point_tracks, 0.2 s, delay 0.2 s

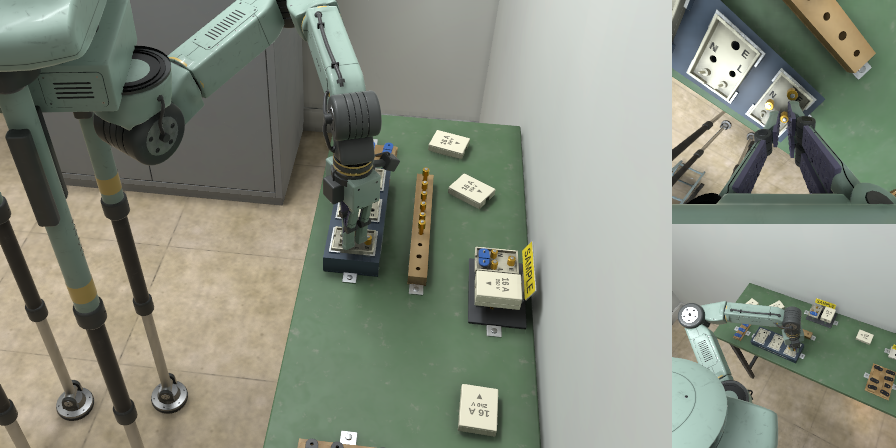R 26 16 1311, 0 72 70, 54 59 -60, 9. Base. Camera 993, 1 -72 -70
0: (351.7, 178.9, 1.228)
1: (345.6, 227.4, 1.320)
2: (355.0, 237.6, 1.302)
base: (0.000, 0.000, 0.000)

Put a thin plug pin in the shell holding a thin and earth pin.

0: (351.6, 180.8, 1.230)
1: (345.9, 229.4, 1.322)
2: (354.6, 238.8, 1.306)
